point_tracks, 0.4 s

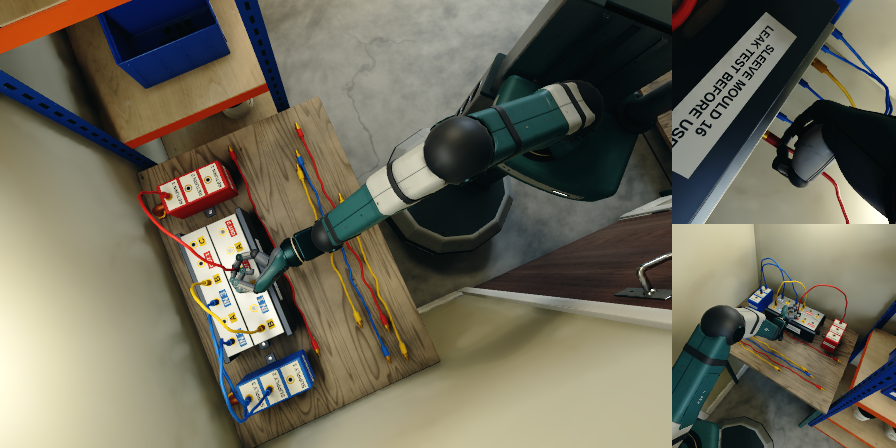R -237 100 892, -97 -17 18, -20 97 -16, 0, tips 17 38 106, 19 54 108, 7 44 65. Base. Camera 1032, -1 -12 -99
0: (279.6, 278.4, 0.871)
1: (229.8, 263.4, 0.894)
2: (227.6, 272.3, 0.891)
3: (0.017, 0.038, 0.106)
4: (0.019, 0.054, 0.108)
5: (0.007, 0.044, 0.065)
base: (0.000, 0.000, 0.000)

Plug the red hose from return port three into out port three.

0: (279.5, 278.5, 0.868)
1: (230.4, 260.1, 0.892)
2: (226.7, 275.7, 0.887)
3: (0.018, 0.026, 0.106)
4: (0.017, 0.067, 0.107)
5: (0.006, 0.044, 0.075)
